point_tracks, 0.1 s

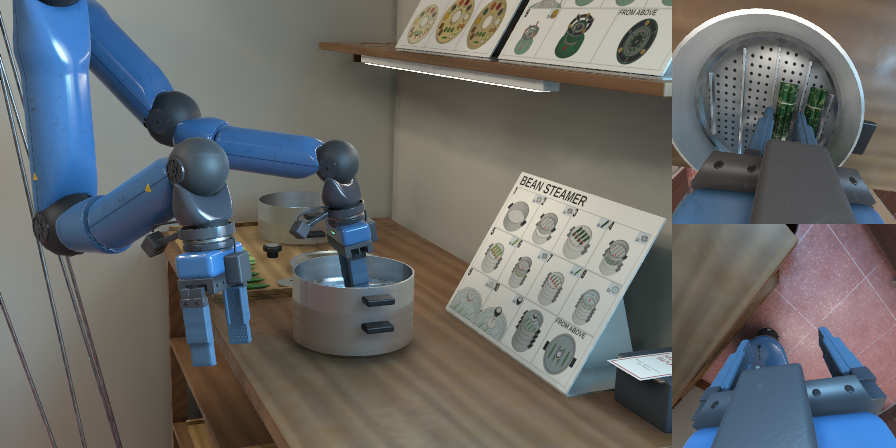R -143 151 1145, 12 99 11, -32 14 -94, 94. L 36 110 1564, 16 95 28, 32 22 -92, 31. Base. Camera 559, 1 -97 -23
0: (208.4, 249.4, 1.132)
1: (240.0, 332.2, 1.199)
2: (200.5, 356.3, 1.092)
10: (345.3, 221.0, 1.531)
11: (361.2, 291.8, 1.541)
12: (351.1, 283.4, 1.588)
base: (0.000, 0.000, 0.000)

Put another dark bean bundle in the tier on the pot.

0: (208.6, 249.3, 1.132)
1: (240.1, 332.1, 1.199)
2: (200.6, 356.2, 1.092)
10: (345.6, 214.8, 1.528)
11: (362.3, 286.4, 1.535)
12: (350.6, 276.8, 1.589)
